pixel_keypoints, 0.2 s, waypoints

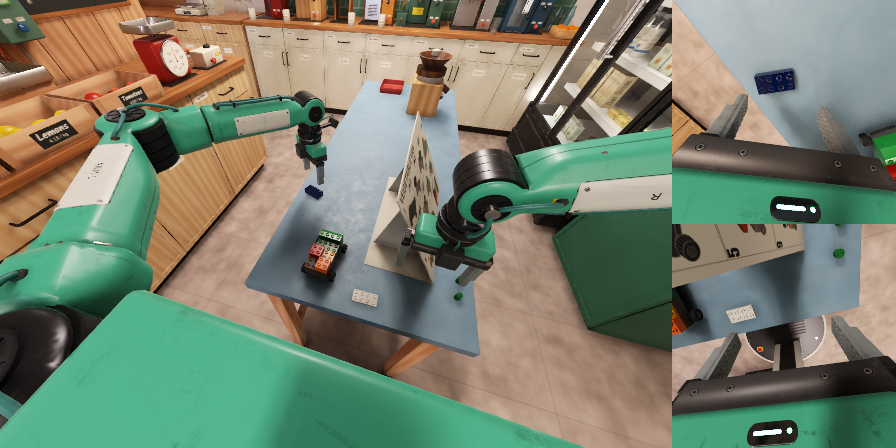R 186 88 439, 0 64 76, 94 27 -23, 110. L -75 -170 754, 0 65 76, 53 65 -55, 84. Base. Head 17 50. Camera 574, 0 -64 -77

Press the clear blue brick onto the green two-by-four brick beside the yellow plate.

R647500524583542519653573519 L473382535485440537468419526 B500500500
